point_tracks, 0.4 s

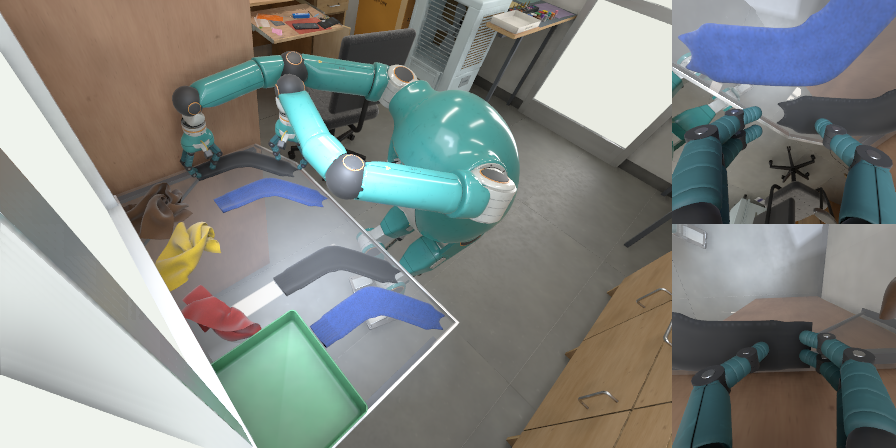R -405 -171 989, -16 57 80, -76 45 -47, 33, tips 0 -26 145, 12 25 147, -12 25 146. L -137 -197 985, -10 58 81, -95 -30 10, 59, tips 0 44 146, 12 -32 147, -12 -32 147. Base. Camera 1574, 12 -61 -78
0: (196.0, 136.6, 0.893)
1: (211.6, 164.2, 1.002)
2: (195.1, 170.6, 0.977)
3: (0.000, -0.026, 0.145)
4: (0.012, 0.025, 0.147)
5: (-0.012, 0.025, 0.146)
10: (289.8, 126.8, 0.887)
11: (278.4, 155.3, 0.989)
12: (302.5, 162.5, 0.981)
13: (0.000, 0.044, 0.146)
14: (0.012, -0.032, 0.147)
15: (-0.012, -0.032, 0.147)
base: (0.000, 0.000, 0.000)

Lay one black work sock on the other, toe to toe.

0: (196.0, 136.9, 0.893)
1: (211.8, 164.4, 1.003)
2: (195.1, 170.9, 0.977)
3: (0.000, -0.026, 0.146)
5: (-0.012, 0.025, 0.147)
10: (286.8, 127.0, 0.901)
11: (279.3, 156.1, 1.001)
12: (295.9, 161.1, 0.996)
13: (0.000, 0.026, 0.146)
14: (0.012, -0.025, 0.147)
15: (-0.012, -0.025, 0.147)
